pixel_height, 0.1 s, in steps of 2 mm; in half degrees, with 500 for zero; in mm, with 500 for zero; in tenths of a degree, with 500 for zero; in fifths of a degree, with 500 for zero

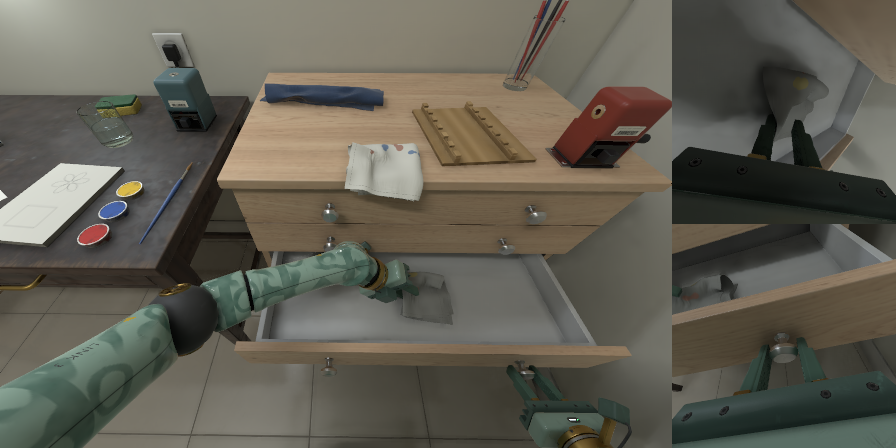R 387 593 93, 1 53 85, 100 0 -1, 34. L 177 577 263, 72 69 1, 69 -72 -3, 22. Base. Head 0 50. Camera 1107, 0 77 64, 100 0 0

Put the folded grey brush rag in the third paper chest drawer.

R525375257499500500490 L404291266500500502500 B500500500
